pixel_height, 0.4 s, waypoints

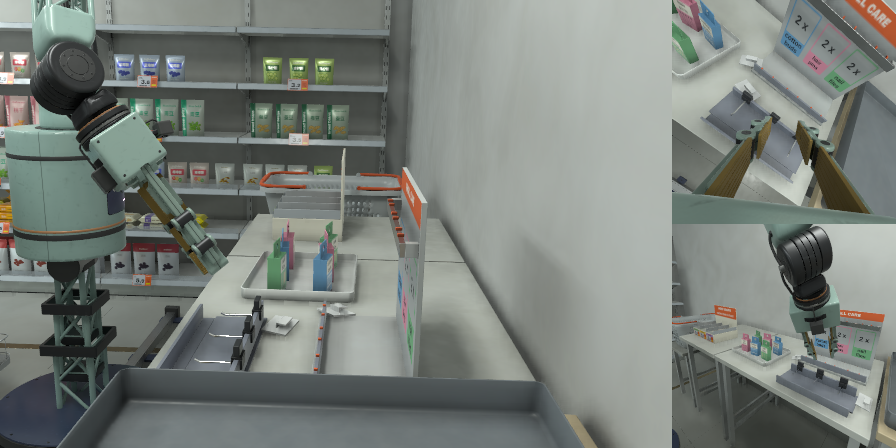R -200 282 972, 59 81 1, 39 -28 -88, 50. Base. Camera 458, 0 22 97, 100 -2 0

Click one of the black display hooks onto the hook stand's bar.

R204305122536546484500
